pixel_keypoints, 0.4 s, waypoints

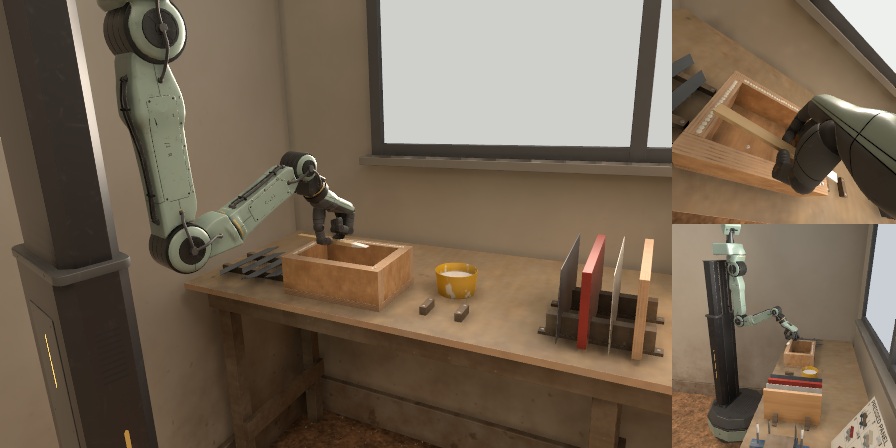R -7 54 1412, 5 96 27, 68 -23 69, 4, tips 22 39 128, 24 70 131, 8 53 78, -13 50 70. Base. Camera 580, -6 -96 -27

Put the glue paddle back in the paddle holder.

R505464490504531492508529488t501502499i500496498m500500500r500500500
